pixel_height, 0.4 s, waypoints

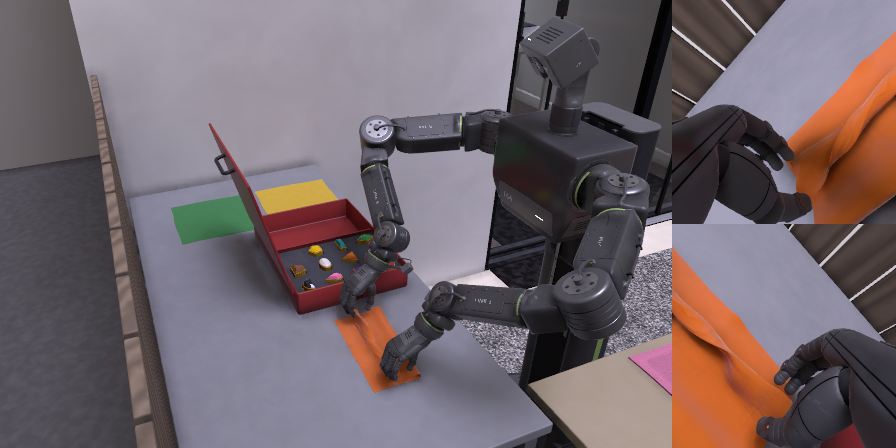R 45 912 1130, -1 100 0, -87 -1 -50, 31, tips 13 18 104, 18 61 105, 3 61 105, -10 61 102, -23 62 92. L 124 912 926, -1 100 0, 97 1 24, 31, tips 13 -18 105, 18 -61 105, 3 -61 105, -11 -60 102, -23 -62 92. Base. Camera 951, -1 51 86, 100 2 0

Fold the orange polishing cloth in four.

R358296080500500500501t500500500i500501500m500500500r500500501l500501500 L398353080500500500501t500501500i500499500m500500500r500499500l500499500 B500500500
